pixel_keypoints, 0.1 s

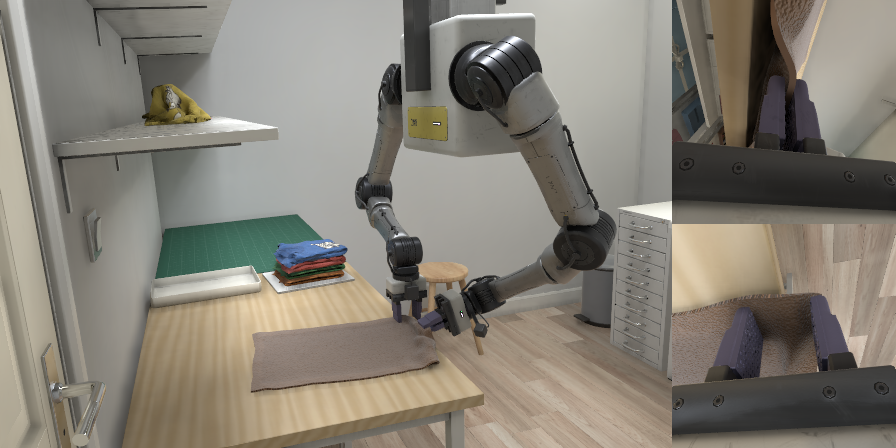R 187 240 1456, 5 98 21, 97 -10 24, 42. L 219 247 1346, -90 40 -15, -35 -89 -28, 5. Base. Camera 576, -6 -97 -22

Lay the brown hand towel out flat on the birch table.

R568571501560637502580633501 L630618500587641499590658501
